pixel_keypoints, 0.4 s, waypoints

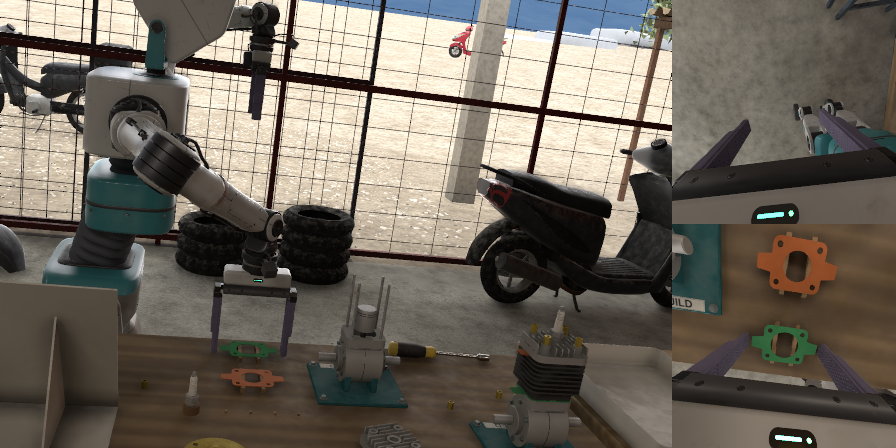R -175 248 1485, -14 96 24, -98 -9 -20, 128. L -222 -304 2007, -14 96 24, 18 26 -95, 128. Base. Camera 638, 14 -96 -24

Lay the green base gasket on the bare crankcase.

R419600500444685499381680501 L423266500
